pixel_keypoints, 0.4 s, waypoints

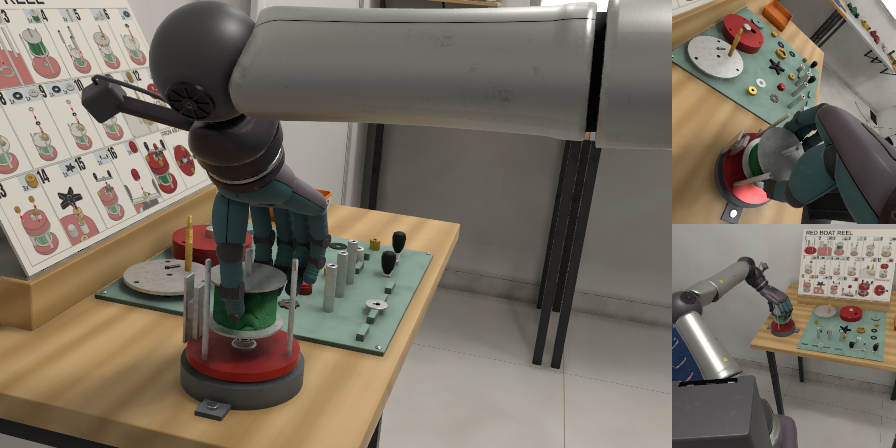R -72 57 672, -6 95 31, 32 -28 91, 47, tips 16 14 124, 21 78 125, 4 74 125, -13 71 122, -28 73 109. Base. Camera 339, 8 -95 -29

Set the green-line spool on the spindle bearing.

R420405502404621513429589493t501512499i499489498m500497499r500500500l500500500
